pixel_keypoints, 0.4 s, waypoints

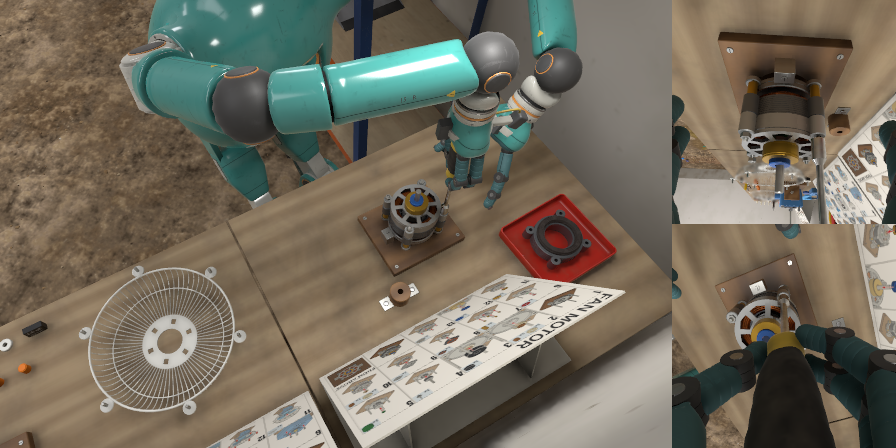R 195 -88 814, 4 47 88, 18 87 -46, 15, tips 0 -17 145, 12 15 146, -12 16 146. L 249 -99 946, -48 64 60, 49 76 -43, 126, tips 0 75 146, 12 -74 147, -12 -74 147. Base. Camera 930, -3 -47 -88

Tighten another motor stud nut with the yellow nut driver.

R631345503621410497613421509t500518492i500485494m500486495 L671350500t500501500i500501500m500501500 B500500500
